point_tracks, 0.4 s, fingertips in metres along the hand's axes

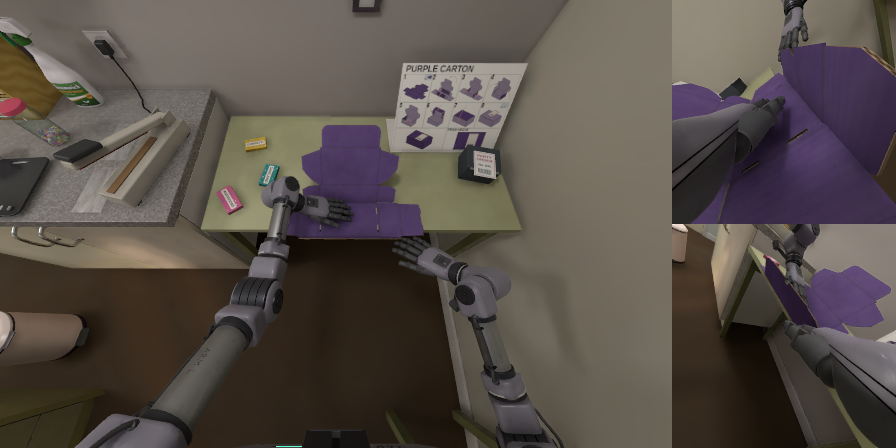R 267 148 736, -7 34 94, -71 -68 19, 29, tips 55 104 74, 30 144 96, 5 153 102, -20 144 97, -44 122 85. L -43 -6 838, 19 41 89, -98 10 17, 31, tips 56 -104 74, 31 -145 94, 5 -154 101, -20 -144 98, -44 -123 85. Base. Head 0 66. Camera 1511, 0 -41 -91
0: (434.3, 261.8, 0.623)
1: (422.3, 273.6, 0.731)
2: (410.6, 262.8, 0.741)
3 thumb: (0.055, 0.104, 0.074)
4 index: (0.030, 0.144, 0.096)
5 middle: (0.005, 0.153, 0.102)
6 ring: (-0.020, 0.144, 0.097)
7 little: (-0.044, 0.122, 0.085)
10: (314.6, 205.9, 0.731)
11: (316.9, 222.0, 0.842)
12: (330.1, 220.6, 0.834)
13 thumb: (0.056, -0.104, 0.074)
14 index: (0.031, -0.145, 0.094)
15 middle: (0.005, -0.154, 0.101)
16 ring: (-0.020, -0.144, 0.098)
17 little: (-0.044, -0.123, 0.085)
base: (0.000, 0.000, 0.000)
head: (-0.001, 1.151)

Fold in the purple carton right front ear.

0: (434.4, 243.5, 0.625)
1: (423.7, 258.3, 0.732)
2: (410.8, 249.2, 0.741)
5 middle: (0.005, 0.153, 0.103)
6 ring: (-0.020, 0.144, 0.098)
7 little: (-0.045, 0.122, 0.085)
10: (315.6, 207.7, 0.738)
11: (317.9, 223.8, 0.847)
12: (327.0, 223.0, 0.843)
13 thumb: (0.055, -0.104, 0.074)
14 index: (0.031, -0.144, 0.096)
15 middle: (0.005, -0.133, 0.119)
16 ring: (-0.020, -0.142, 0.100)
17 little: (-0.044, -0.123, 0.084)
